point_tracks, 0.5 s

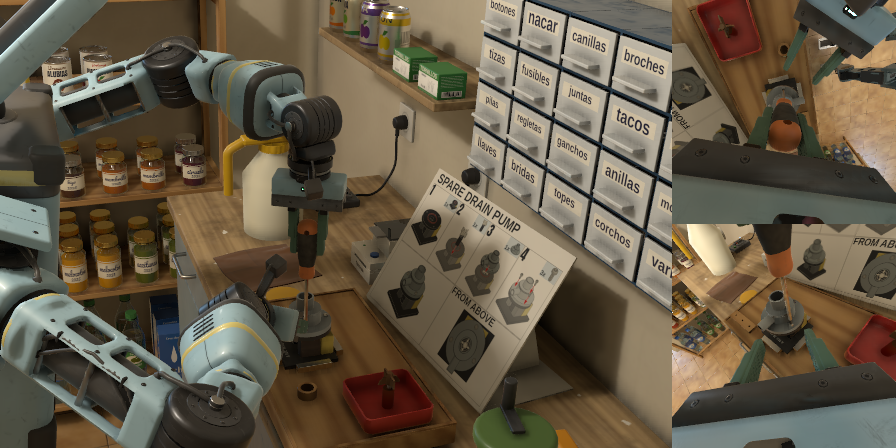R -85 158 1388, 28 16 95, 94 16 -30, 56. L -45 34 1387, -4 91 42, -99 -10 11, 32. Base. Camera 877, 3 -91 -42
0: (254.9, 317.3, 1.275)
1: (260.6, 316.8, 1.400)
2: (304.2, 326.2, 1.377)
10: (308.8, 174.7, 1.336)
11: (290.7, 242.8, 1.389)
12: (322.6, 246.0, 1.384)
base: (0.000, 0.000, 0.000)

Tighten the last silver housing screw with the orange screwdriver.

0: (255.1, 316.7, 1.274)
1: (260.9, 316.3, 1.399)
2: (304.5, 325.6, 1.376)
10: (306.7, 175.4, 1.342)
11: (302.9, 242.1, 1.400)
12: (305.4, 247.6, 1.383)
